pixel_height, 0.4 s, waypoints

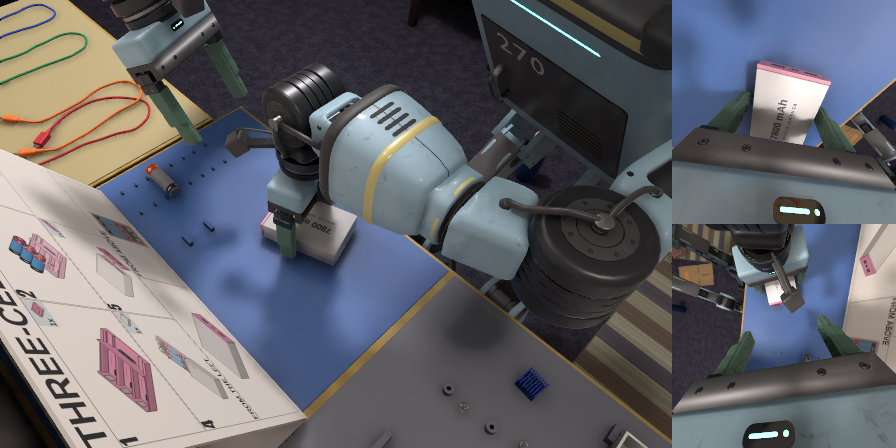R -130 428 492, 43 88 -22, -44 -1 -90, 88. L -18 578 437, 0 100 0, 43 0 90, 90. Camera 595, 3 80 60, 100 -4 0

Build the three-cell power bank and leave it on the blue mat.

L308204060500500500500
